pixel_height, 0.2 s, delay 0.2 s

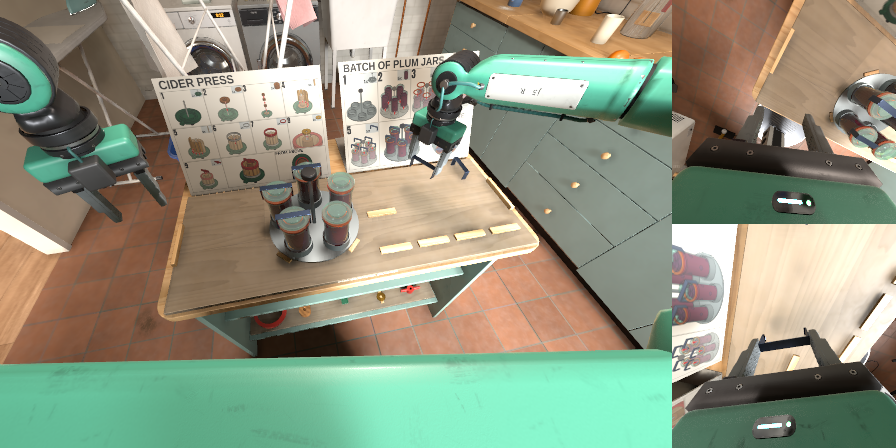R 232 419 518, 0 100 1, 65 1 -76, 71. L -328 310 271, 0 100 0, 85 0 52, 57. Camera 540, 0 80 60, 100 0 0

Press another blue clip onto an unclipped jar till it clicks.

R403163148499467500474 L137204229500500500500
